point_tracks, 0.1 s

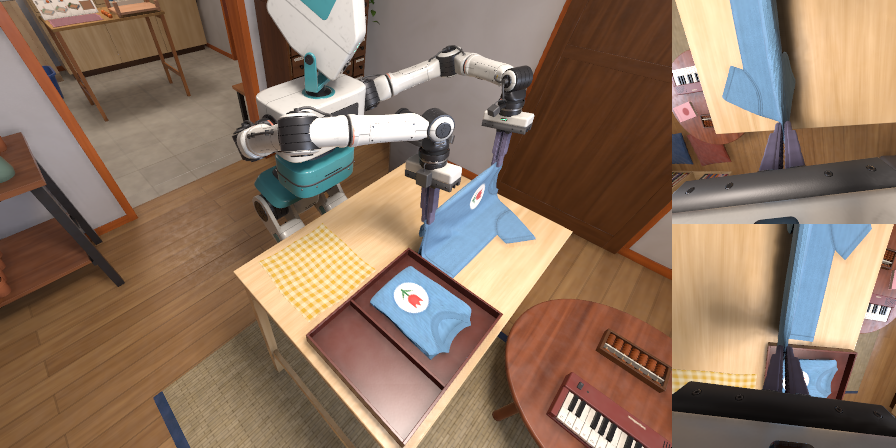R 251 -17 843, 11 78 62, 67 40 -62, 5. L 534 -205 1026, 11 78 62, -68 -40 62, 4. Base. Camera 1504, 1 -70 -72
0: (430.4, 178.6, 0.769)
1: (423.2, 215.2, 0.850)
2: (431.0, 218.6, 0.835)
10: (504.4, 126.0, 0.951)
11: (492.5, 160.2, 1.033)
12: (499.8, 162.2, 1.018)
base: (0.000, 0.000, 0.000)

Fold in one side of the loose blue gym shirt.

0: (425.4, 179.6, 0.781)
1: (419.1, 215.6, 0.863)
2: (427.4, 219.2, 0.846)
10: (499.6, 127.4, 0.964)
11: (489.3, 161.4, 1.044)
12: (495.2, 163.0, 1.031)
